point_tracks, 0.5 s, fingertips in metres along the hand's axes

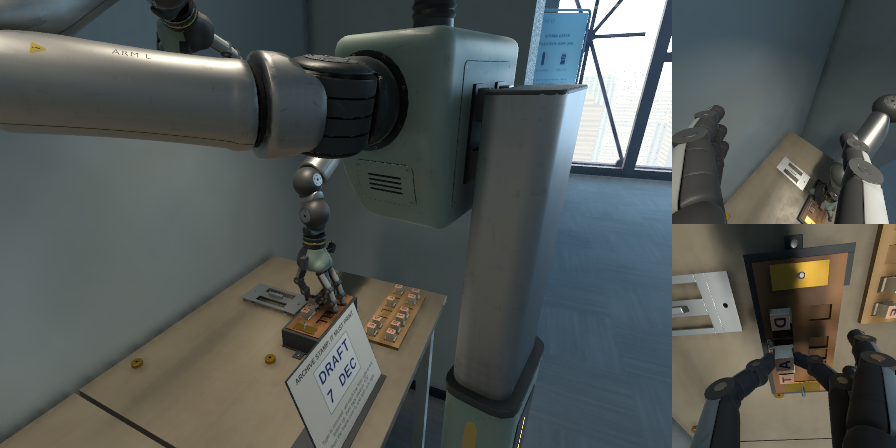R -60 195 995, -3 95 30, 88 17 -44, 15, tips 0 -17 144, 23 78 145, 0 16 147, -23 78 145. L -273 -329 749, -13 7 99, 99 -7 13, 126, tips 0 76 145, 23 -74 147, 0 -74 147, -23 -74 147. Base. Camera 1423, -3 -93 -37
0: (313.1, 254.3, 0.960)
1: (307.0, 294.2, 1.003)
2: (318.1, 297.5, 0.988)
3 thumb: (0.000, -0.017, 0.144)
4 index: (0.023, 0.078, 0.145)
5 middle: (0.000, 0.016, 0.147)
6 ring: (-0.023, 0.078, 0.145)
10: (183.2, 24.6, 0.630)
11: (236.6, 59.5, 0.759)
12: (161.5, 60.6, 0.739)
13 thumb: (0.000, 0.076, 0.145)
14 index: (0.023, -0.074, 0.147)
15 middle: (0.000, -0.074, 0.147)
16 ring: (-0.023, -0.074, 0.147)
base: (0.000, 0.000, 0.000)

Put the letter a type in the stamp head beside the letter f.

0: (311.3, 254.7, 0.963)
1: (309.5, 295.7, 1.002)
2: (316.0, 297.2, 0.993)
3 thumb: (0.000, -0.007, 0.141)
5 middle: (0.000, 0.001, 0.141)
6 ring: (-0.023, 0.077, 0.145)
10: (183.1, 24.7, 0.630)
11: (236.5, 59.7, 0.759)
12: (161.4, 60.7, 0.739)
